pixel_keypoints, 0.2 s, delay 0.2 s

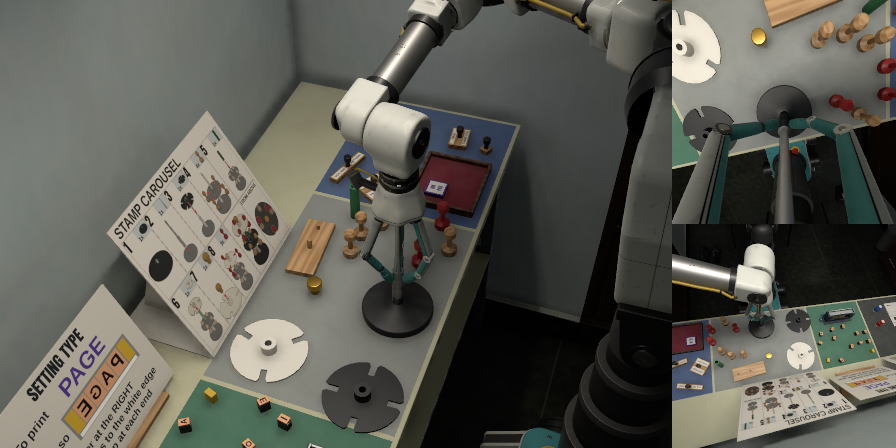R 104 82 1400, 5 72 69, 91 -31 26, 17, tips 0 -14 199, 13 8 199, -12 7 199. Base. Camera 1140, -4 -71 -70

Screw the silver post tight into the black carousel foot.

R561496499556567507567576493t500503499i498499499m502499500
